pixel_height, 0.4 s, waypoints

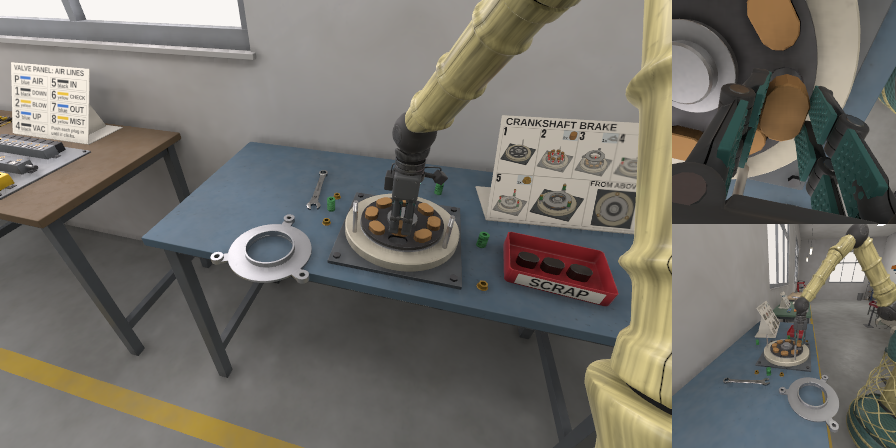R 160 499 635, 1 100 0, -27 0 -96, 32. Base. Camera 608, 0 62 78, 100 0 0

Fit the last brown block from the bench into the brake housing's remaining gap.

R398230081500500500468
